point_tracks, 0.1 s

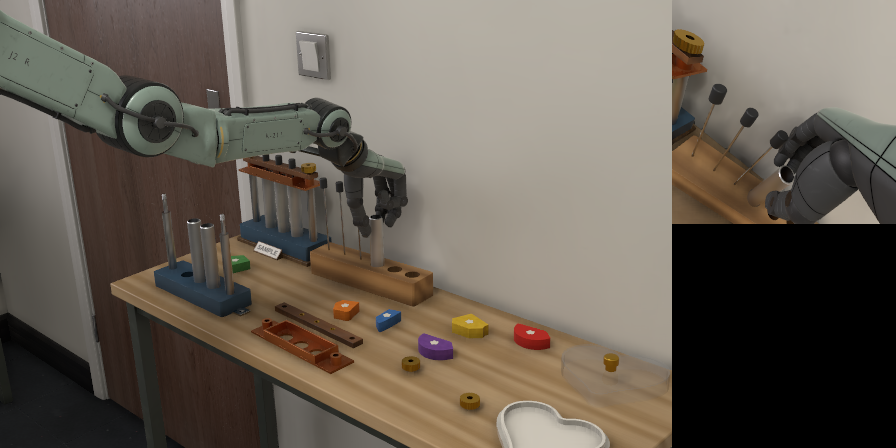R 70 -5 1719, 11 90 42, 65 -38 66, 33, tips 19 30 149, 30 82 150, 8 83 150, -13 48 79. Base. Camera 749, -5 -93 -36
0: (368.0, 158.3, 1.669)
1: (364.7, 226.0, 1.702)
2: (383.3, 214.8, 1.737)
3: (0.019, 0.030, 0.149)
4: (0.030, 0.082, 0.150)
5: (0.008, 0.083, 0.150)
6: (-0.013, 0.048, 0.079)
base: (0.000, 0.000, 0.000)

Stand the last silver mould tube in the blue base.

0: (368.0, 158.4, 1.669)
1: (366.1, 225.3, 1.705)
2: (381.8, 215.7, 1.734)
3: (0.019, 0.035, 0.149)
4: (0.030, 0.076, 0.150)
5: (0.009, 0.077, 0.150)
